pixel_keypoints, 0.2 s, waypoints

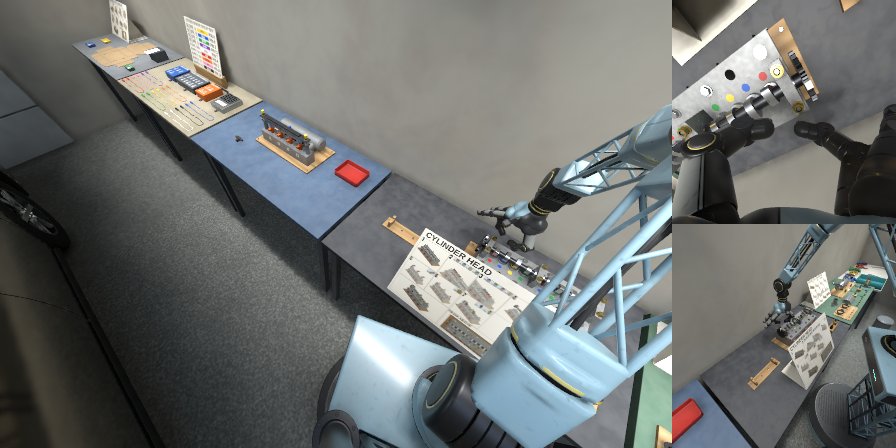R 627 55 890, 1 57 82, -25 -79 56, 23, tips 0 -24 158, 30 125 157, 0 23 160, -30 124 157. Base. Camera 938, 0 -57 -82

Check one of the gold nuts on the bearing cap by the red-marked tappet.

R680488516664522518657511510t500500500i500500500m500500500r500500500 B500500500
